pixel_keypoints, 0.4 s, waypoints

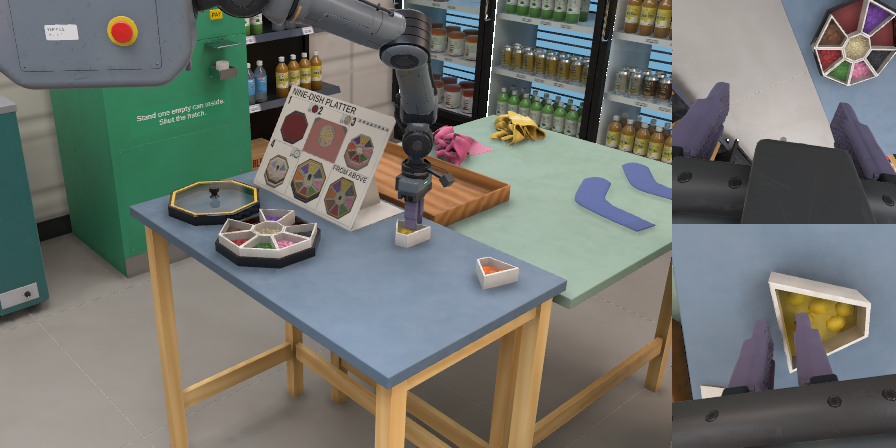R 189 -6 1860, 0 90 43, -48 37 -79, 22. L -372 -344 1646, 0 91 42, 100 -4 9, 94. Base. Camera 1674, 0 -91 -42

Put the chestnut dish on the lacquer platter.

R577429501577495496574500506 L323176500 B500500500
